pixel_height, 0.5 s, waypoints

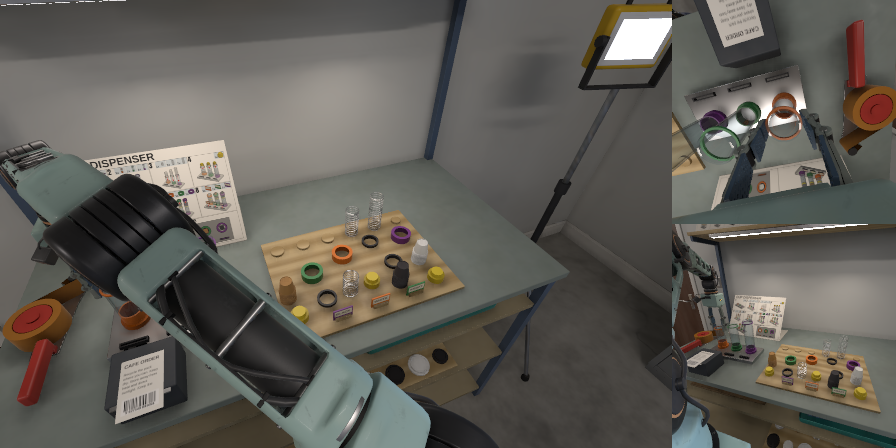R -467 540 440, 1 100 0, -93 1 -37, 55. Base. Camera 692, 0 65 76, 100 0 0

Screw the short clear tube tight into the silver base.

R113283150501618500494 B500500500
